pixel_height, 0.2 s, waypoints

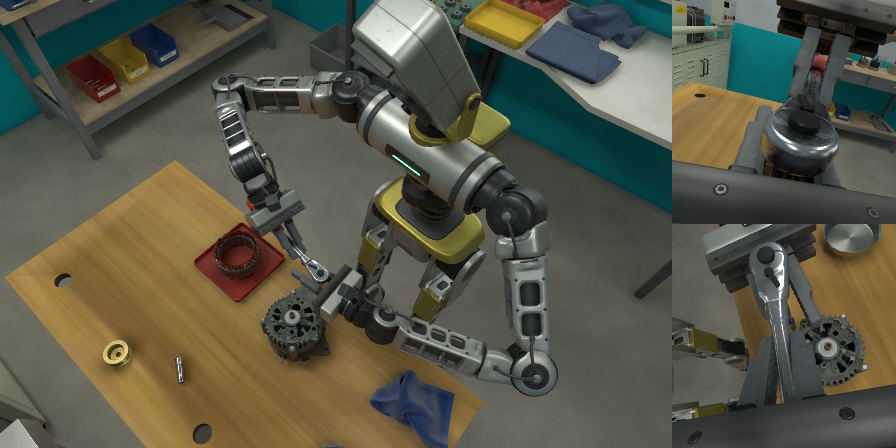R -84 854 533, 45 73 -52, -76 0 -65, 13. L -74 875 503, -79 0 61, 61 0 79, 23. Base. Camera 1176, 0 82 58, 100 0 0

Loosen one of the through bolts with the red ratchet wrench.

R294253321500504500487 L302266302500500500500 B500500500
